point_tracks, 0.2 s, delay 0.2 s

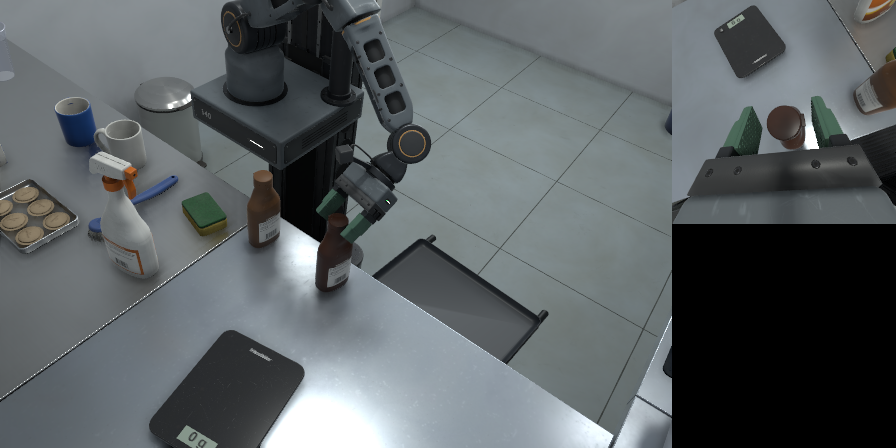R 3 -3 1000, -67 74 3, -61 -58 54, 62. Camera 867, 8 -71 -70
0: (381.7, 171.8, 0.996)
1: (351.0, 234.9, 0.978)
2: (323.1, 208.5, 1.022)

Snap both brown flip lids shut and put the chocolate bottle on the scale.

0: (379.0, 188.9, 1.024)
1: (347.6, 249.1, 1.008)
2: (323.4, 225.6, 1.048)
